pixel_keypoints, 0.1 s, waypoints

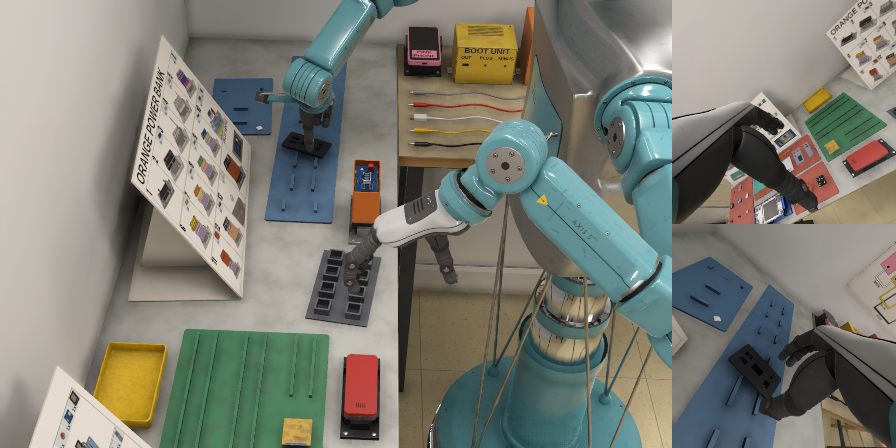R -40 -179 1851, -2 71 70, 28 -67 69, 63, tips 15 8 124, 24 85 126, 6 86 125. L 80 64 1147, -1 74 67, 100 -2 4, 96, tips 15 12 123, 21 -106 124, 4 -106 125. Base. Camera 1997, 1 -74 -67

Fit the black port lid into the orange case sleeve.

R475288508467382507485344508t500498500i500501500m500500500 L571465500612575500517579500 B500500500
